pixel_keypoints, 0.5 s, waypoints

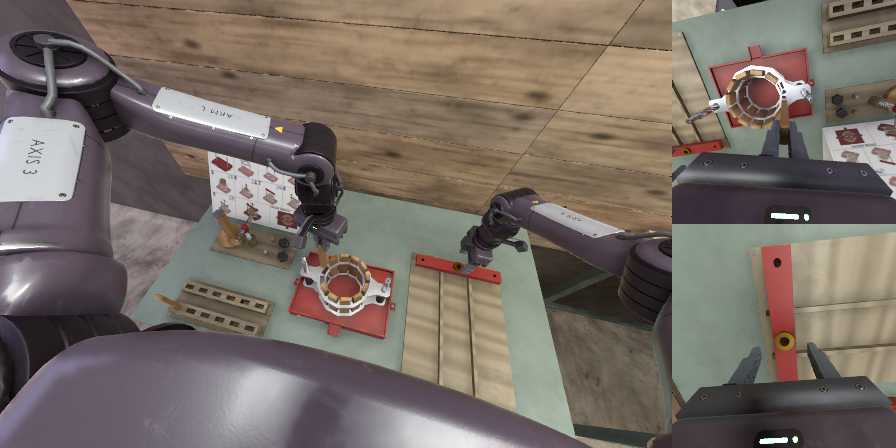R 418 119 780, 0 58 82, -25 79 -56, 66. L -33 52 604, 0 58 82, -87 -40 29, 11. Base. Camera 791, 0 -58 -82

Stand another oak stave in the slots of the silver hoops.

R645525500 L486516616485547596491553602 B500500500
